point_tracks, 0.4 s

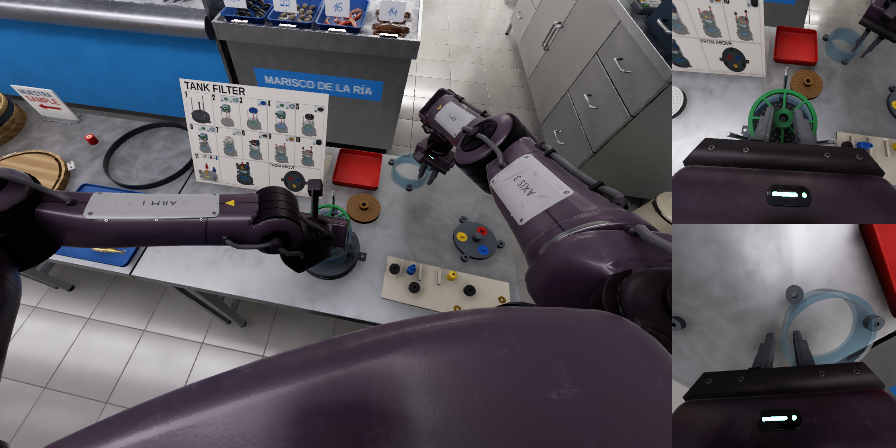R 284 -147 881, 0 52 85, -71 -60 37, 26. L -19 -12 639, 14 -22 96, 98 16 -10, 27. Base. Head -17 58. Camera 712, 0 -52 -85
0: (436.8, 148.0, 0.778)
1: (431.0, 180.6, 0.872)
2: (419.0, 172.8, 0.889)
10: (315.9, 231.2, 0.523)
11: (336.6, 219.6, 0.637)
12: (316.6, 216.4, 0.642)
base: (0.000, 0.000, 0.000)
head: (-0.295, 1.018)

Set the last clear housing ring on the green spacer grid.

0: (436.2, 148.8, 0.782)
1: (427.1, 179.0, 0.880)
2: (421.9, 175.6, 0.888)
10: (316.4, 238.8, 0.550)
11: (334.7, 226.1, 0.663)
12: (318.7, 223.5, 0.668)
